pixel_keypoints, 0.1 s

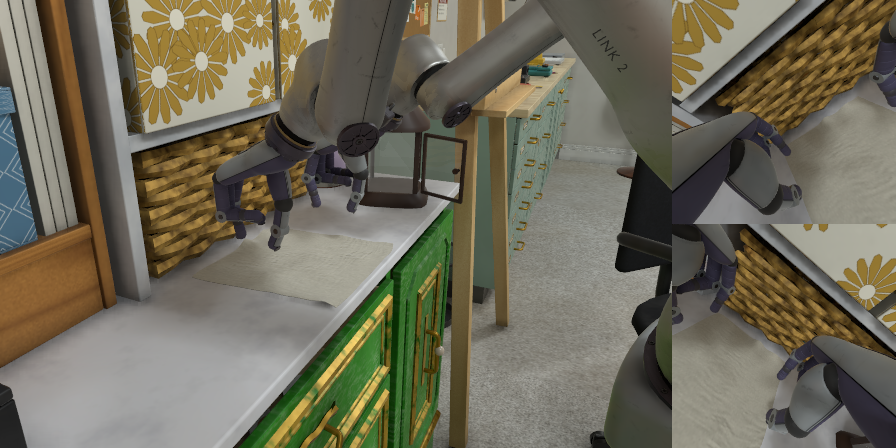R -2 -39 877, -4 92 38, -91 -19 38, 21, tips 17 21 137, 25 81 138, 5 36 98, -11 31 88. L -112 15 737, -3 92 38, 90 19 -38, 21, tips 16 -21 137, 25 -81 138, 5 -36 99, -11 -30 88. Camera 1135, -1 -93 -36

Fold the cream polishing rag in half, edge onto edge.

R491380518503488515481483515t500500500i500500500m500500500r500500500 L423420514438547512415540510t501500500i500500500m500499500r500500500
